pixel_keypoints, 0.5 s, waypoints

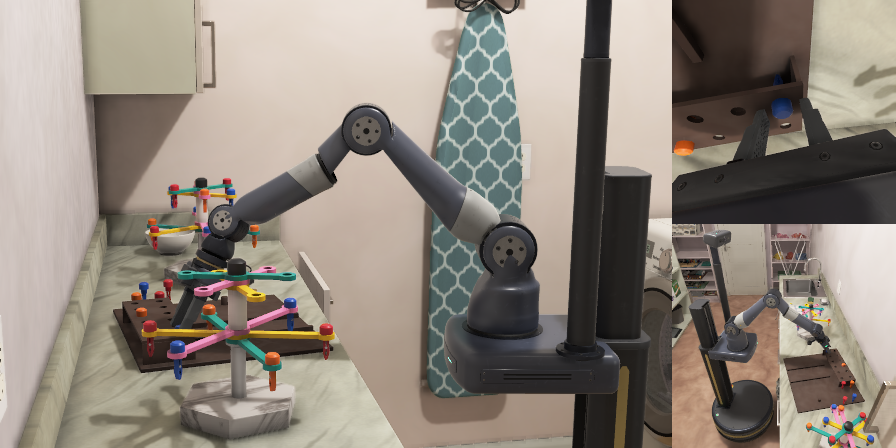R -311 201 1860, -42 90 -6, 49 17 -86, 38. Base. Camera 633, 0 -98 -19

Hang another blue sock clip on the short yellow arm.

R371567500345646491348649509 B500500500
